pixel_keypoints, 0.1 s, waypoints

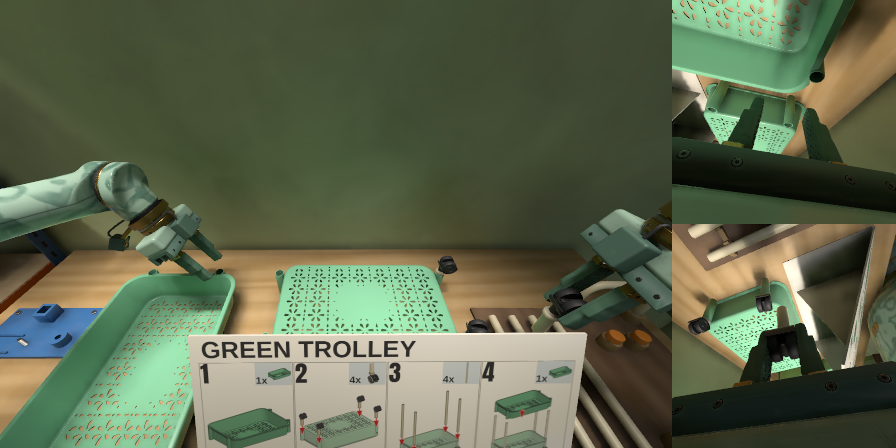R 294 107 325, -37 71 60, -12 61 -79, 26. L -261 84 524, 47 70 54, 0 -61 79, 45. Base. Head 0 38. Camera 1321, 0 -79 -61

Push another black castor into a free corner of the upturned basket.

R646470734587543671591569710 L325499501380542500367577500 B500500500 E498501
